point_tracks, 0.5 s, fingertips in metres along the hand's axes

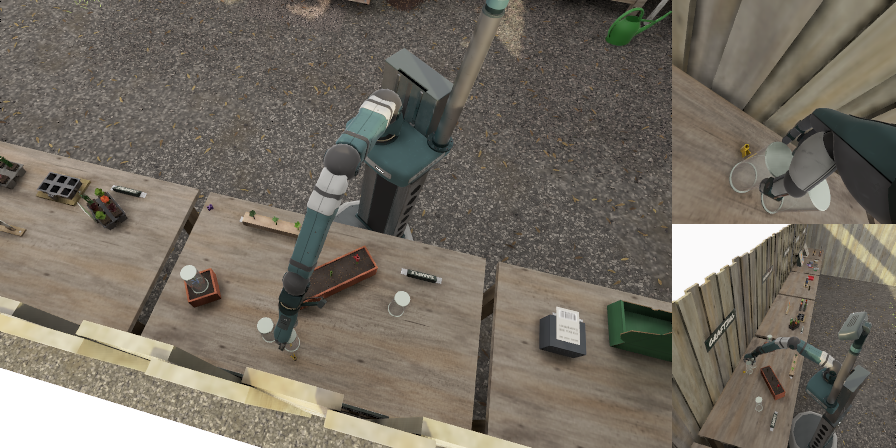R -151 354 1213, -2 45 89, -43 80 -42, 40, tips 15 9 124, 15 86 126, 7 43 74. Base. Camera 1376, 2 -46 -89
0: (283.6, 326.8, 1.106)
1: (291.8, 326.2, 1.226)
2: (282.7, 343.7, 1.201)
3 thumb: (0.015, 0.009, 0.124)
4 index: (0.015, 0.086, 0.126)
5 middle: (0.007, 0.043, 0.074)
base: (0.000, 0.000, 0.000)

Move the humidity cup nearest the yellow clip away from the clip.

0: (283.9, 327.4, 1.113)
1: (291.7, 327.3, 1.232)
2: (283.2, 343.7, 1.208)
3 thumb: (0.015, 0.012, 0.124)
4 index: (0.016, 0.083, 0.126)
